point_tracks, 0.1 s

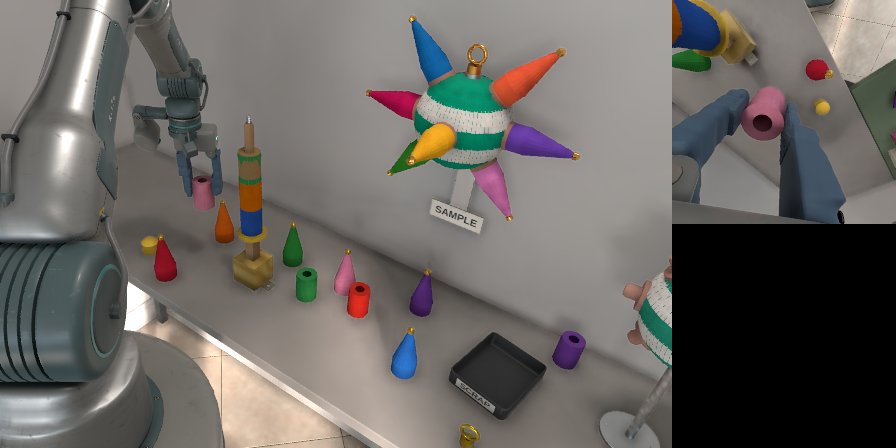R -313 -77 1129, -6 82 57, -100 -3 -6, 43. Base. Camera 799, 7 -82 -57
0: (186.2, 137.7, 1.060)
1: (206.5, 188.3, 1.131)
2: (177.1, 187.2, 1.127)
base: (0.000, 0.000, 0.000)

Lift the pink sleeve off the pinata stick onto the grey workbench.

0: (185.4, 160.3, 1.092)
1: (204.4, 207.9, 1.163)
2: (177.4, 206.9, 1.160)
